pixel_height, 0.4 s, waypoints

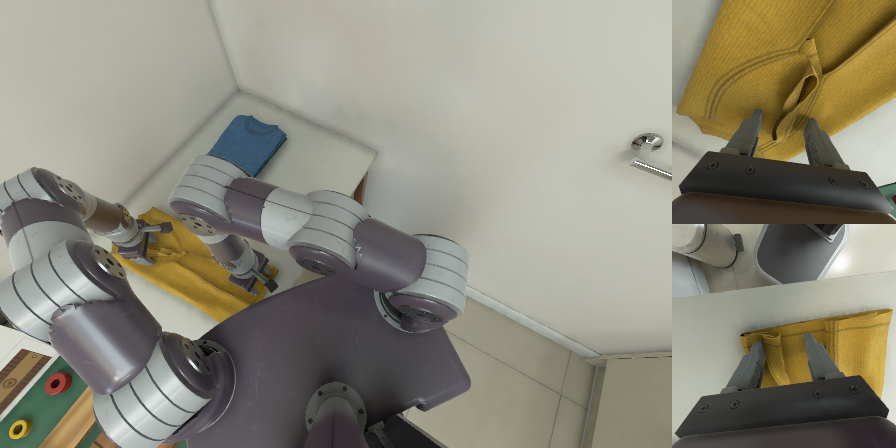R -212 849 225, 6 100 -3, -44 0 -90, 56. L -540 842 312, -15 99 3, 9 4 -100, 60. Base. Camera 872, 0 90 43, 100 0 0

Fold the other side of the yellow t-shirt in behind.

R259280023500500500500 L148250031496500500501 B500500500
